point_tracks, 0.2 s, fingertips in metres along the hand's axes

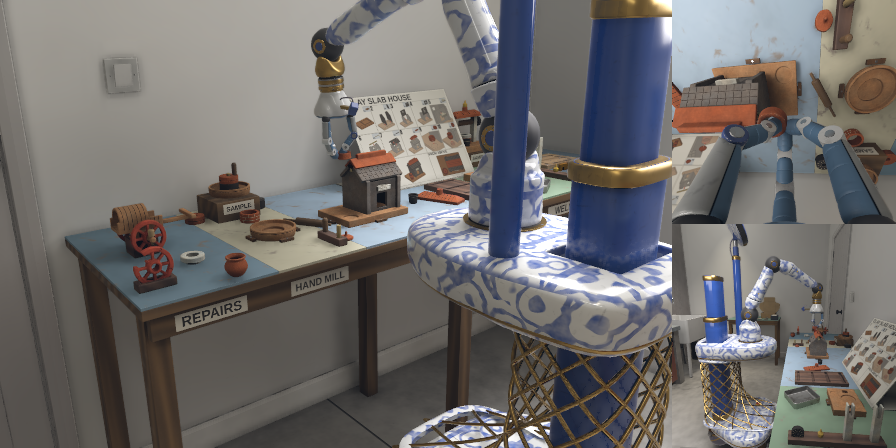R 3 -171 1480, 9 93 35, -100 9 1, 1, tips 0 -9 146, 7 5 145, -6 5 145. Base. Camera 442, -3 -96 -29
0: (331.8, 101.8, 1.439)
1: (340.8, 151.4, 1.480)
2: (332.0, 152.2, 1.480)
3 thumb: (0.000, -0.009, 0.146)
4 index: (0.007, 0.005, 0.145)
5 middle: (-0.006, 0.005, 0.145)
base: (0.000, 0.000, 0.000)

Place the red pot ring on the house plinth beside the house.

0: (328.8, 123.9, 1.432)
1: (342.4, 172.8, 1.471)
2: (325.2, 174.1, 1.475)
3 thumb: (0.000, 0.015, 0.131)
4 index: (-0.015, -0.014, 0.124)
5 middle: (0.015, -0.014, 0.126)
